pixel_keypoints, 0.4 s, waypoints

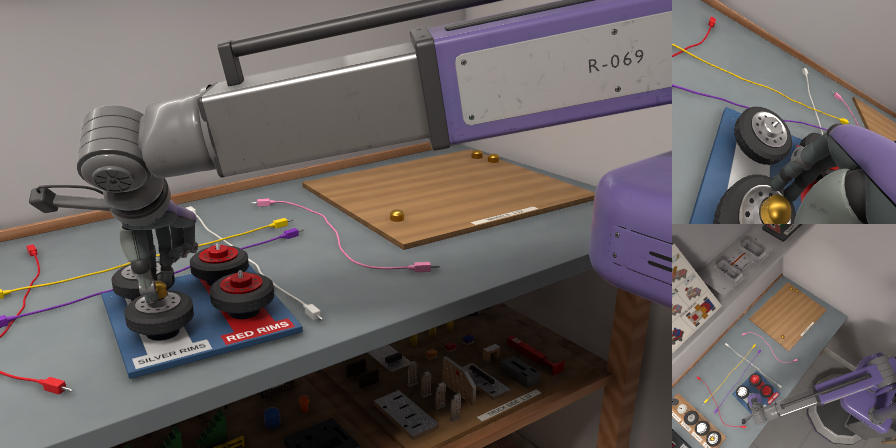R -221 75 826, 4 93 37, -3 -36 93, 29, tips 15 26 122, 24 69 123, 7 70 122, -9 31 77, -18 32 68. Base. Camera 447, -3 -93 -37

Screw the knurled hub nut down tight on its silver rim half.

R305452498331597510309584488t500500500i500500500m500500500r500500500l500500502 B500500500
